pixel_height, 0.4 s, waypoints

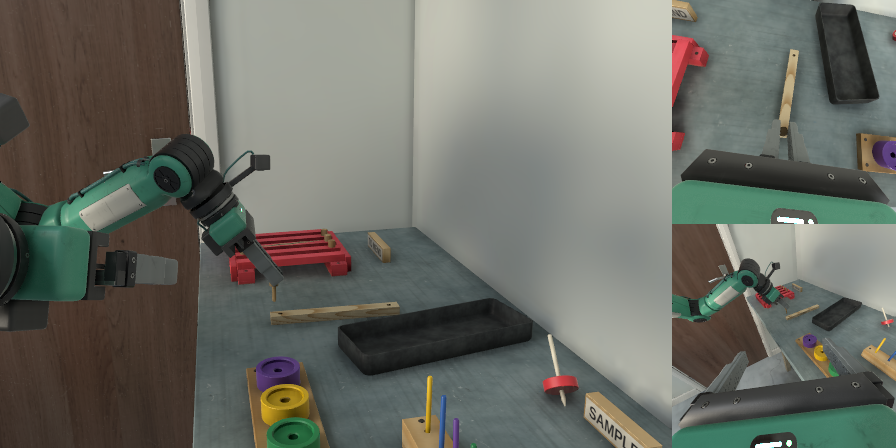R -201 165 483, 21 37 90, 98 -3 -22, 110. L -100 309 869, 57 82 9, 16 0 -99, 12. Base. Camera 386, -1 26 97, 100 2 0

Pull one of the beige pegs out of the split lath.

R098268222 L273277071500500500488 B500500500
